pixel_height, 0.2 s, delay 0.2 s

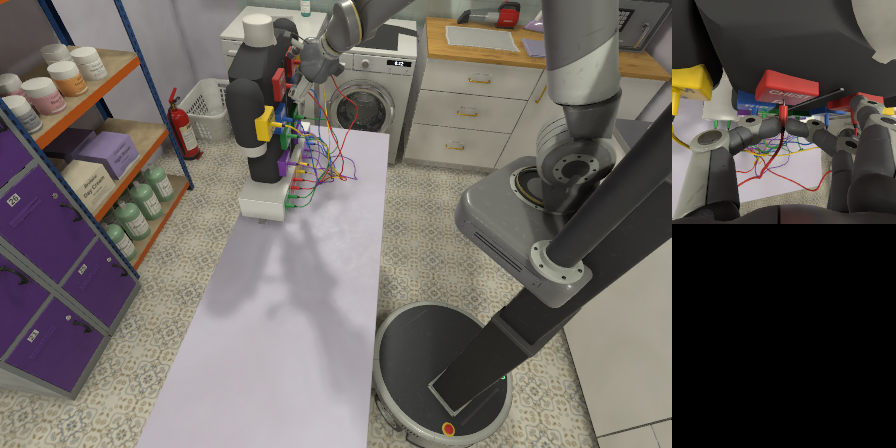R -100 479 908, -54 75 39, 15 -37 92, 4, tips 0 -16 158, 30 94 176, 0 11 161, -30 103 174. Base. Camera 887, 3 76 64, 100 -3 0

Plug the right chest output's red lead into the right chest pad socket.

R293084410500501499496t500510493i500500500m500484490r500505497 B500500500
